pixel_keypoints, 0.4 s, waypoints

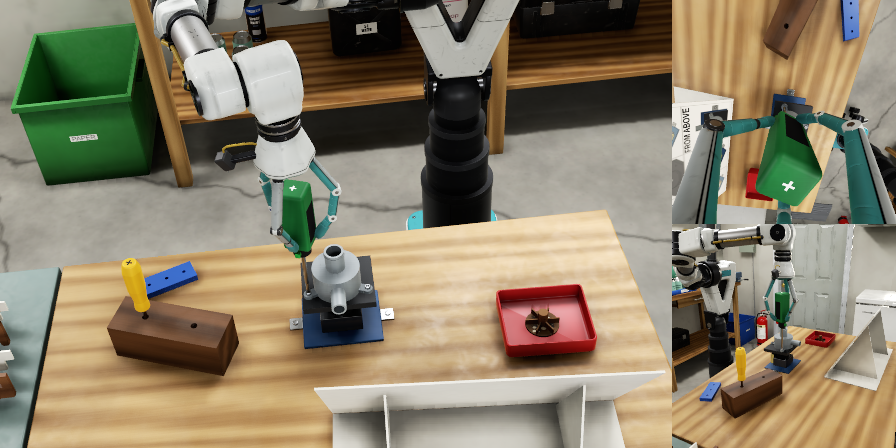R -56 18 1415, 10 72 69, 30 -68 66, 38, tips 0 -21 197, 23 14 199, -24 14 198. Camera 1198, -8 -72 -68

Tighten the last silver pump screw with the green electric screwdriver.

R451428499457532503466502496t500520494i447481473m553481473
